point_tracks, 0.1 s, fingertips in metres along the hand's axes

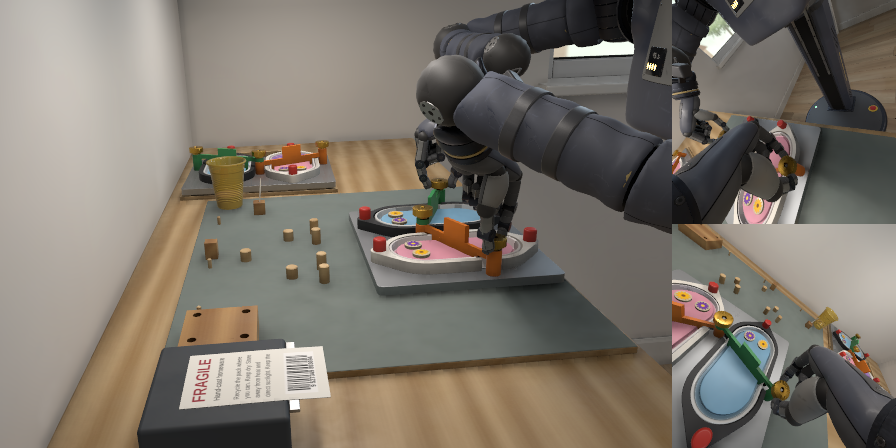R 171 -72 1053, 3 94 33, -100 3 0, 14, tips 14 27 125, 15 66 125, 7 45 63, -10 43 56, -22 42 51. L 201 17 799, 3 94 33, -59 28 -75, 14, tips 15 -27 125, 15 -66 125, 6 -45 62, -10 -42 56, -22 -42 51. Base. Camera 360, -3 -94 -33
0: (440.2, 107.0, 1.013)
1: (448.2, 179.2, 1.053)
2: (428.0, 179.8, 1.053)
3 thumb: (0.014, 0.027, 0.125)
4 index: (0.015, 0.066, 0.125)
5 middle: (0.007, 0.045, 0.063)
6 ring: (-0.010, 0.043, 0.056)
7 little: (-0.022, 0.042, 0.051)
10: (499.4, 142.8, 0.759)
11: (488.7, 240.6, 0.786)
12: (499.4, 232.6, 0.811)
13 thumb: (0.015, -0.027, 0.125)
14 index: (0.015, -0.066, 0.125)
15 middle: (0.006, -0.045, 0.062)
16 ring: (-0.010, -0.042, 0.056)
17 little: (-0.022, -0.042, 0.051)
base: (0.000, 0.000, 0.000)

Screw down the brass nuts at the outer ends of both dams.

0: (440.0, 107.4, 1.014)
1: (448.2, 178.8, 1.058)
2: (427.7, 180.9, 1.049)
3 thumb: (0.014, 0.024, 0.125)
4 index: (0.015, 0.069, 0.125)
7 little: (-0.021, 0.041, 0.052)
10: (499.6, 142.9, 0.760)
11: (492.3, 241.5, 0.783)
12: (496.5, 231.6, 0.816)
13 thumb: (0.015, -0.024, 0.124)
14 index: (0.015, -0.069, 0.125)
16 ring: (-0.010, -0.043, 0.056)
17 little: (-0.021, -0.041, 0.051)
